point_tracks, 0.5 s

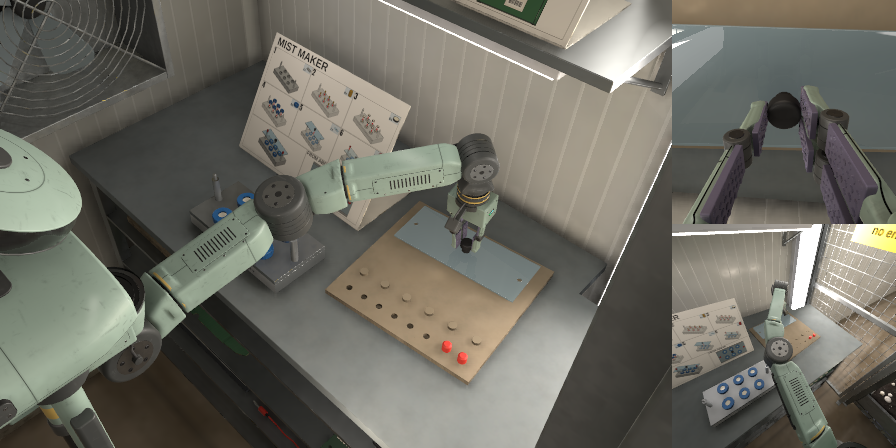R 276 34 1397, 8 62 78, -79 -44 43, 26. Camera 1074, 0 -70 -71
0: (471.2, 202.2, 1.303)
1: (476.5, 244.0, 1.387)
2: (457.3, 234.1, 1.407)

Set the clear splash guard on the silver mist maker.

0: (459.5, 177.5, 1.233)
1: (463.0, 221.6, 1.320)
2: (448.9, 214.4, 1.334)
